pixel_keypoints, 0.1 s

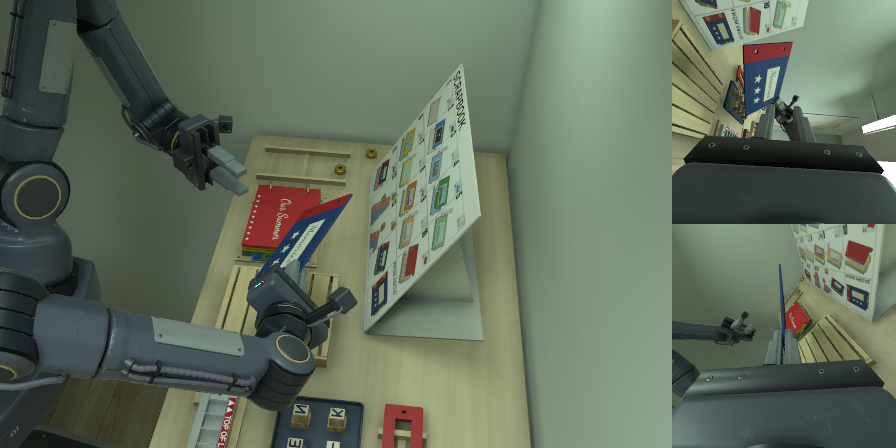R -57 67 1089, 4 -46 89, 63 71 33, 3. L -152 -70 1212, 69 48 -53, 2 -75 -66, 26. Base. Camera 966, 2 -75 -66

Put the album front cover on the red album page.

R443646500451559497458574497 B500500500
